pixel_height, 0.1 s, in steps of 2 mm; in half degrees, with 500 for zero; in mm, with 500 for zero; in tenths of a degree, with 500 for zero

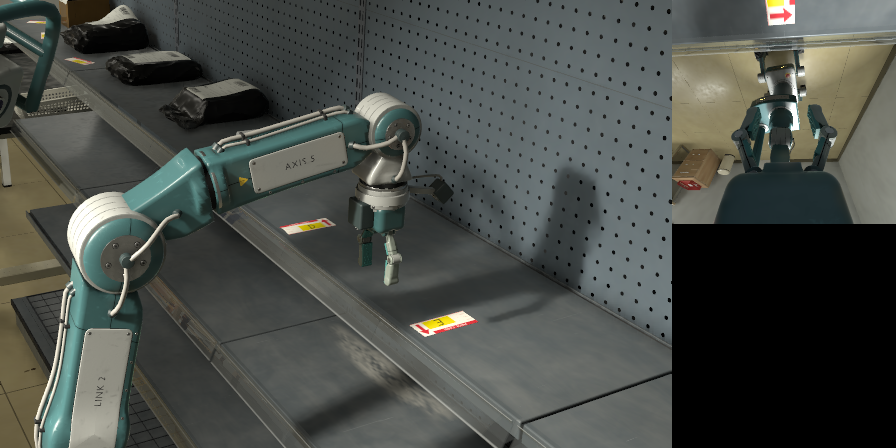R 75 547 1158, 0 100 1, 50 1 -86, 52. Base. Camera 1823, 1 38 92, 100 -3 0

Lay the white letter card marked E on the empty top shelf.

done
